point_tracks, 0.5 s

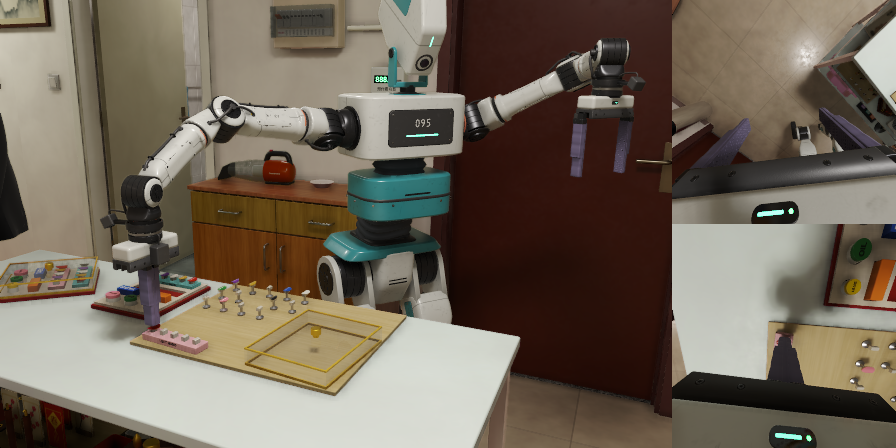R -368 189 1220, 0 97 25, 49 -22 85, 0. L 603 -126 1401, 0 97 25, -90 11 -43, 128. Base. Camera 538, 0 -97 -25
0: (146.5, 260.3, 1.190)
1: (147.4, 319.2, 1.212)
2: (154.8, 315.7, 1.229)
10: (603.3, 115.6, 1.371)
11: (574.0, 170.7, 1.369)
12: (619.8, 166.2, 1.432)
base: (0.000, 0.000, 0.000)

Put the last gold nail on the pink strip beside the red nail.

0: (159.9, 242.3, 1.209)
1: (153.4, 303.8, 1.214)
2: (174.2, 294.7, 1.263)
10: (603.3, 115.6, 1.371)
11: (574.0, 170.7, 1.369)
12: (619.8, 166.3, 1.433)
